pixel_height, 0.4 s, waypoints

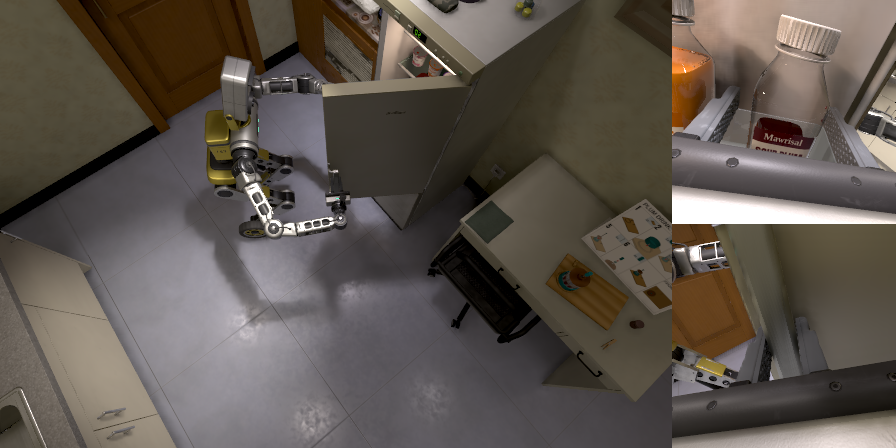R -23 1549 799, -10 2 100, 100 0 10, 25. L 42 1358 914, 8 1 -100, -100 0 -8, 86. Base. Camera 1679, -1 94 35, 100 1 0

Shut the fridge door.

R334179132499497499475 L348121322499499500500 B500500500
